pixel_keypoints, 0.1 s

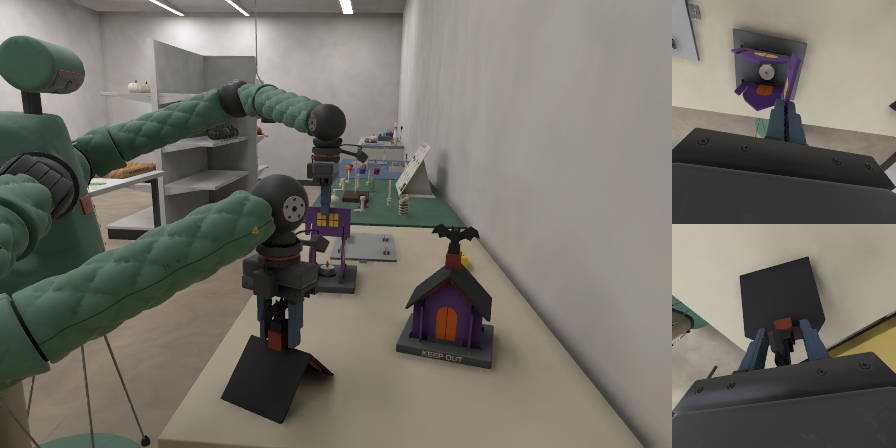R -88 173 733, -2 97 23, 86 13 -49, 44. L -25 -34 1140, -3 97 24, -14 23 -96, 3. Camera 435, 2 -97 -24

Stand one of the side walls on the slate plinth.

R443554500 L489413501488488505488485498
